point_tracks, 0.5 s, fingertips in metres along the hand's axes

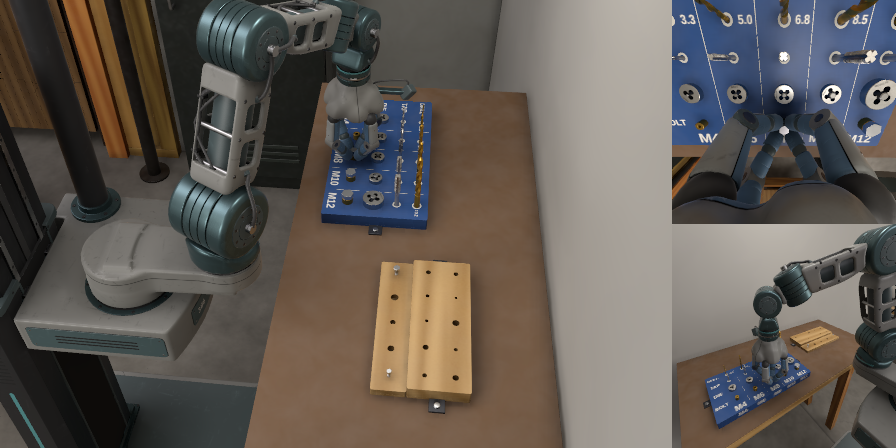R 33 -143 1450, 2 70 71, -78 46 -43, 11, tips 0 -15 158, 15 0 158, 0 15 158, -14 0 158. Base. Camera 980, -2 -70 -71
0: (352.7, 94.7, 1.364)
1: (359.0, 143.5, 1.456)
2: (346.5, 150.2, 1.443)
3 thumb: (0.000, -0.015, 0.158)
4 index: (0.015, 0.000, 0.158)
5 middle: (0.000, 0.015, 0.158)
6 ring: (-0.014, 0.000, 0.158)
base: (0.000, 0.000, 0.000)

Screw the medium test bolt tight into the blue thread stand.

0: (352.5, 94.9, 1.365)
1: (357.9, 146.4, 1.451)
2: (347.5, 147.7, 1.449)
3 thumb: (0.000, -0.004, 0.152)
4 index: (-0.001, 0.000, 0.149)
5 middle: (0.000, -0.001, 0.149)
6 ring: (-0.001, 0.000, 0.149)
